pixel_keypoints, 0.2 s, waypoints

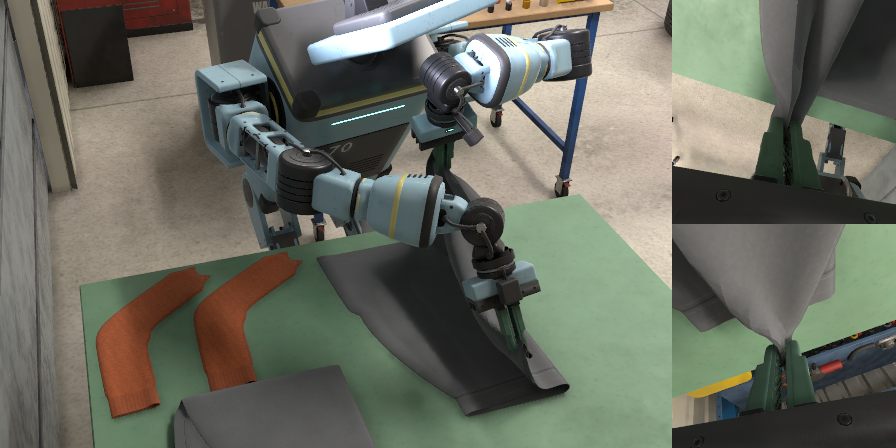R 297 193 1400, 29 94 15, 94 -31 14, 6. L 205 -116 1625, 8 65 76, -94 30 -16, 4. Base. Camera 1091, 0 -81 -59

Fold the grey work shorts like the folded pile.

R669567504680673504696664504 L615335503609407503618402503 B498488496
